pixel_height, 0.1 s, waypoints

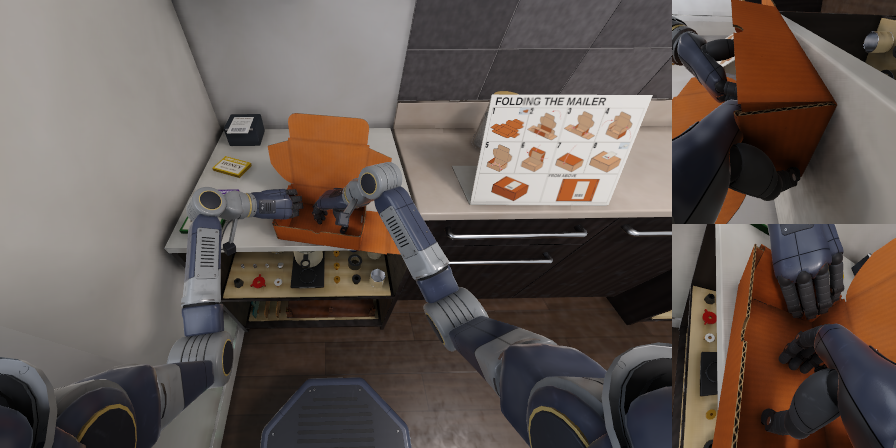R -14 538 441, 1 100 3, -85 -1 53, 57, tips 14 10 124, 21 82 125, 4 82 125, -12 85 121, -27 87 109. L -137 528 495, 15 66 74, -99 7 14, 17, tips 15 -30 125, 21 -63 125, 4 -62 126, -13 -63 121, -27 -65 109. Base. Camera 555, 0 77 64, 100 0 0

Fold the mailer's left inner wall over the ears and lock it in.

R330228000501499500499t501502500i500501500m500502500r500500500l500499500 L288209015505501498492t500494500i500500499m500505500r500504500l500505500 B500500500
